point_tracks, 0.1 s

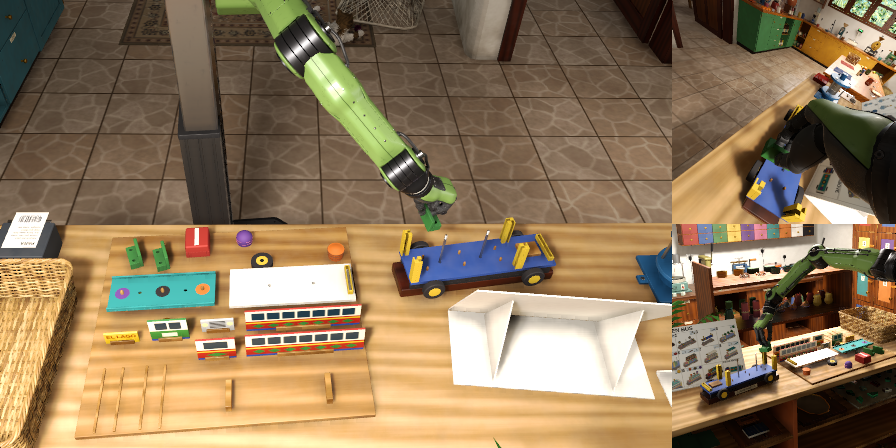R 201 -32 1392, -10 54 83, 95 -19 24, 3, tips 14 37 124, 24 54 125, 6 55 125, -10 43 55. Base. Camera 1172, 4 -70 -72
0: (439.3, 175.5, 1.292)
1: (421.4, 209.4, 1.389)
2: (431.0, 207.5, 1.395)
3: (0.014, 0.037, 0.124)
4: (0.024, 0.054, 0.125)
5: (0.006, 0.055, 0.125)
6: (-0.010, 0.043, 0.055)
base: (0.000, 0.000, 0.000)

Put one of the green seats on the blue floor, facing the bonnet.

0: (434.9, 183.8, 1.304)
1: (421.1, 221.5, 1.395)
2: (429.7, 220.2, 1.399)
3: (0.016, 0.051, 0.119)
4: (0.022, 0.046, 0.122)
5: (0.005, 0.048, 0.122)
